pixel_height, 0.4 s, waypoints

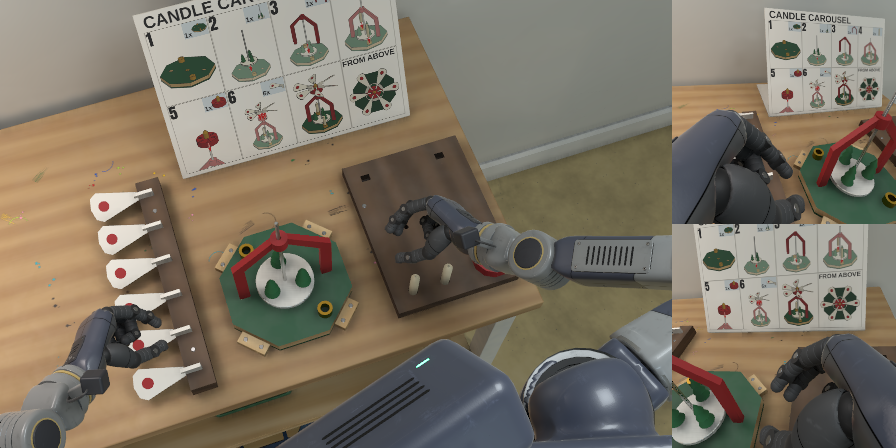R 87 1167 540, -69 71 -10, -15 -1 99, 30, tips 15 24 125, 24 70 126, 7 69 126, -10 41 66, -21 40 59. L -253 1125 383, 65 70 28, 32 9 -94, 8, tips 15 -31 124, 16 -63 125, 6 -44 75, -10 -40 66, -21 -39 60. Base. Camera 1307, -1 90 44, 100 1 0

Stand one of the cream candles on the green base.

R405248141500493506501t500499500i500501500m500500500r500500500l500500499 L155333182500500500501t500500500i499500501m500500500r500500500l500500501 B500500500
